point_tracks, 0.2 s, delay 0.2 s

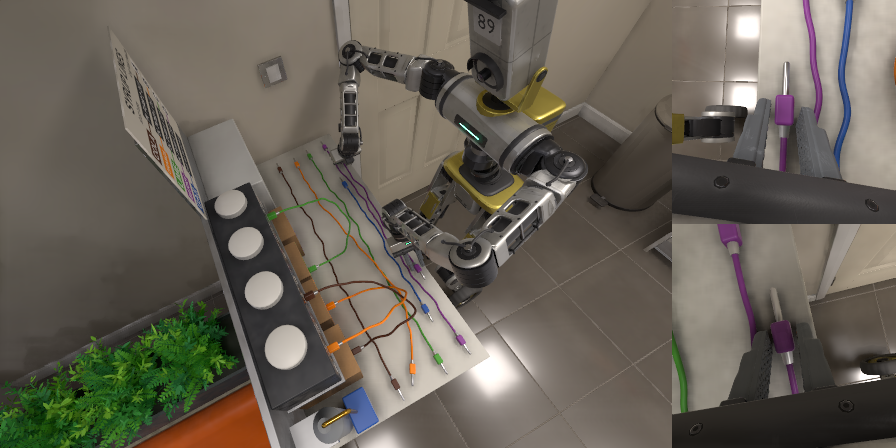R 24 -260 1273, -11 7 99, 90 -42 13, 23. L 255 128 1002, 41 78 47, -90 41 12, 24. Base. Camera 1821, -12 -51 -85
0: (345.2, 149.6, 1.154)
1: (336.2, 160.6, 1.271)
2: (345.7, 156.3, 1.276)
10: (403.5, 234.5, 0.946)
11: (408.9, 266.1, 1.005)
12: (421.8, 260.6, 1.000)
base: (0.000, 0.000, 0.000)

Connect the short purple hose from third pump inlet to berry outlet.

0: (345.3, 149.8, 1.157)
1: (338.8, 159.7, 1.275)
2: (343.3, 157.7, 1.277)
10: (403.7, 235.2, 0.948)
11: (412.5, 265.2, 1.005)
12: (418.4, 262.7, 1.003)
